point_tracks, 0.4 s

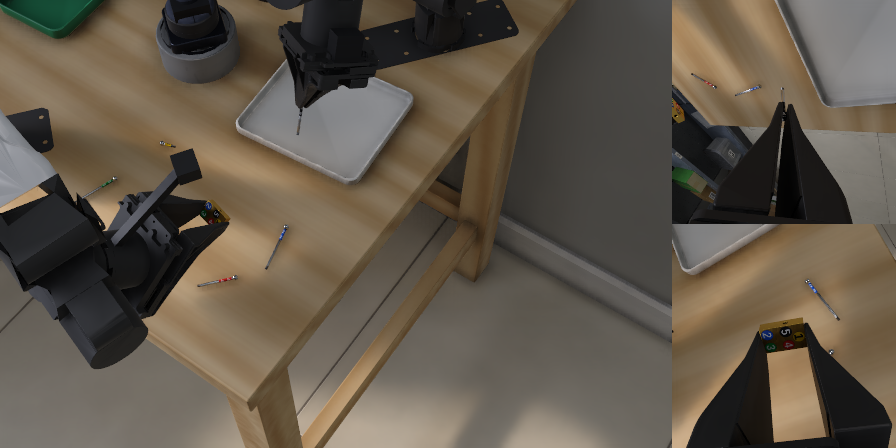R -130 -7 940, 52 -8 85, 67 66 -34, 30. L -37 -139 1000, -13 82 56, 91 -12 40, 4. Camera 1676, -3 -53 -85
0: (125.2, 225.4, 0.838)
1: (193.6, 200.3, 0.948)
2: (223.6, 232.1, 0.931)
10: (315.0, -9.4, 0.933)
11: (311.7, 95.3, 1.005)
12: (291.4, 96.7, 0.995)

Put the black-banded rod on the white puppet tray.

0: (125.2, 225.4, 0.838)
1: (196.5, 203.7, 0.947)
2: (220.4, 229.1, 0.933)
10: (349.8, -30.5, 0.970)
11: (360.1, 76.8, 1.029)
12: (342.4, 76.7, 1.030)
